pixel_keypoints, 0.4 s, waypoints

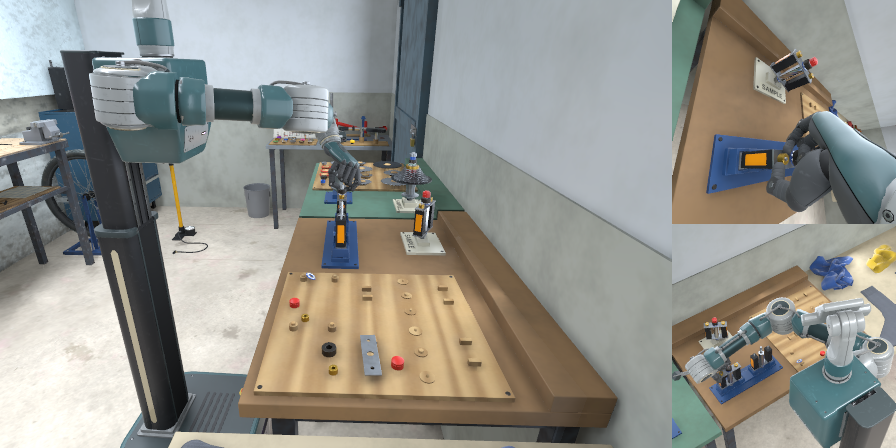R 15 -93 1097, -20 98 9, 83 21 -52, 7, tips 22 31 107, 18 62 108, 7 45 63, -11 43 55, -22 42 51. Base. Camera 440, 1 -92 -38

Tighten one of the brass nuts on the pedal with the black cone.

R503388503499451489511451508t500500500i500500500m500499501r500500500l501500500 B500500500
